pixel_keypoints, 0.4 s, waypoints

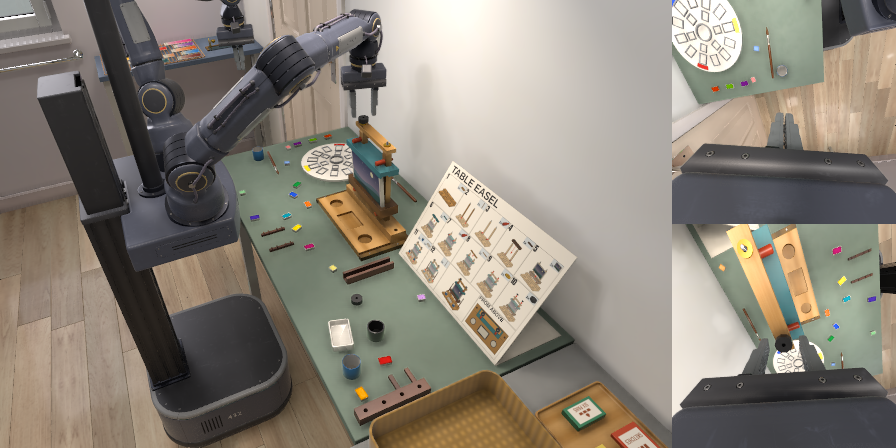R 74 -303 1338, 4 78 62, -99 12 -9, 43. L -310 -517 1624, 5 78 62, -99 14 -9, 2. Base. Camera 911, -4 -79 -62

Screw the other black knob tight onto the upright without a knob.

R522304401535369412511376402 L398206499399263499409262500 B500500500
